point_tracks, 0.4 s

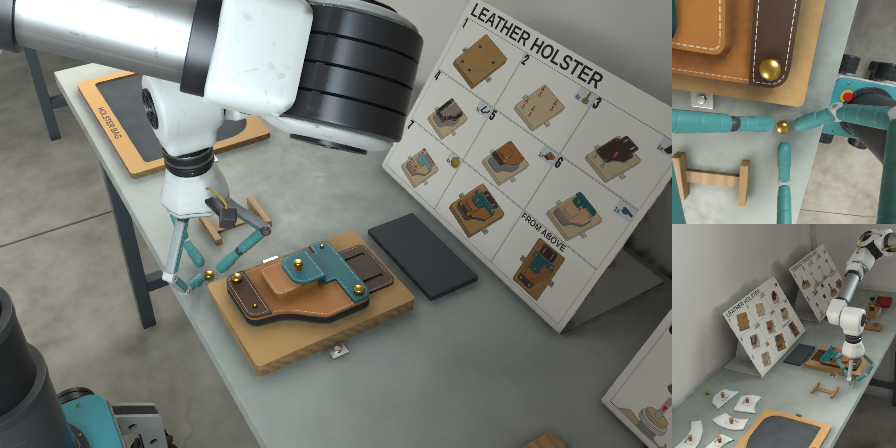R -177 82 1011, 0 77 64, -99 9 -11, 25, tips 0 -19 167, 16 9 167, -16 10 167. Base. Camera 704, 0 -76 -64
0: (197.5, 215.6, 0.934)
1: (224.2, 280.4, 1.014)
2: (191.8, 283.7, 1.009)
3: (0.000, -0.019, 0.167)
4: (0.016, 0.009, 0.167)
5: (-0.016, 0.010, 0.167)
base: (0.000, 0.000, 0.000)

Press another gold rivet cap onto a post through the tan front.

0: (198.3, 221.7, 0.941)
1: (224.8, 285.4, 1.021)
2: (192.6, 288.8, 1.016)
